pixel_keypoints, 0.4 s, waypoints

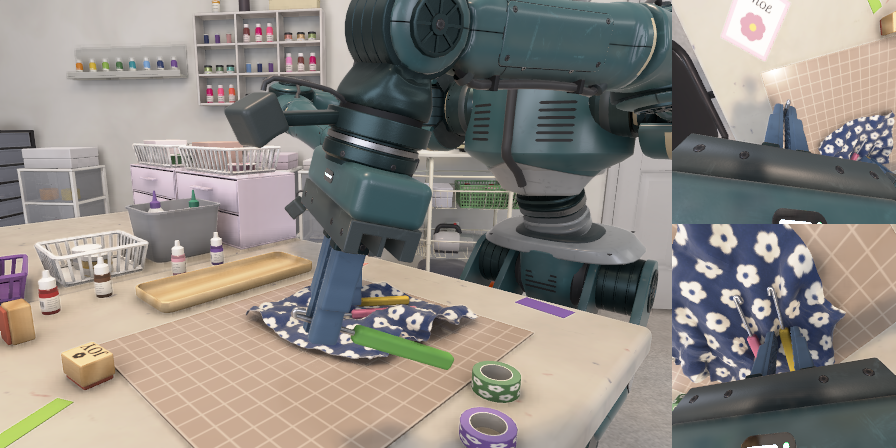R 25 106 685, 1 98 21, -12 -21 97, 20. L -10 72 331, -26 94 23, -29 -30 91, 5. Base. Camera 271, -1 -98 -21

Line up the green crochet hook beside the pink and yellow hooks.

R515471495517593499514582492 L523411598483617587488635604 B500500500
